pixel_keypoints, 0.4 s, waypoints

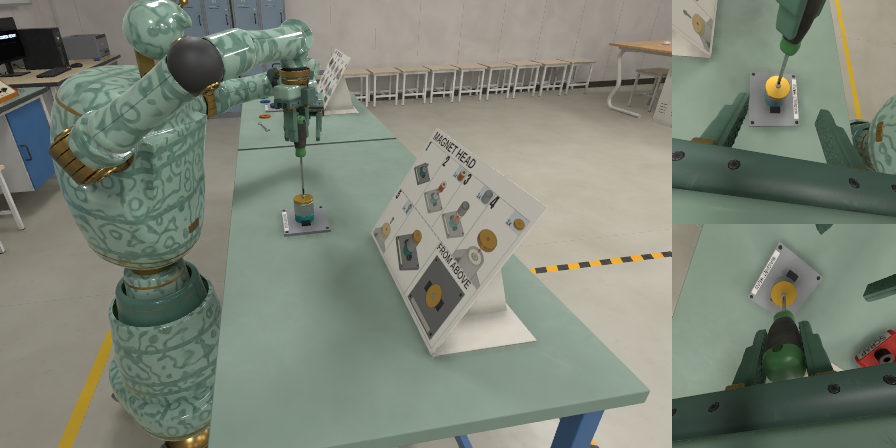R -90 -218 1031, 3 88 47, 53 -41 74, 32. L -90 -236 1132, -1 95 -32, -100 0 3, 72. Base. Camera 540, -2 -88 -48

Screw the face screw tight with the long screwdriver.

R458290499463368510461364489 L467310500 B500500500
